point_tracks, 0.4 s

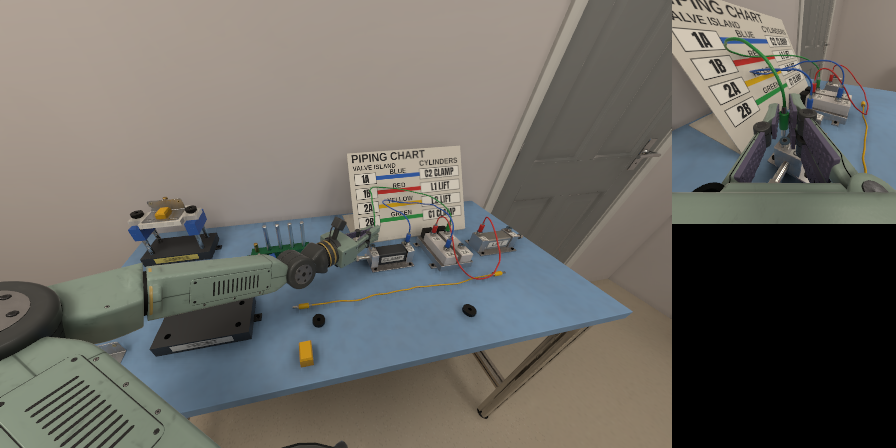R 97 23 624, 75 -30 59, 66 42 -63, 11. Base. Camera 488, 0 -82 -57
0: (337.7, 246.7, 0.553)
1: (365.5, 228.8, 0.634)
2: (374.0, 233.8, 0.614)
base: (0.000, 0.000, 0.000)

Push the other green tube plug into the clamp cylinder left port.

0: (338.2, 248.2, 0.555)
1: (367.5, 231.1, 0.632)
2: (372.9, 234.3, 0.619)
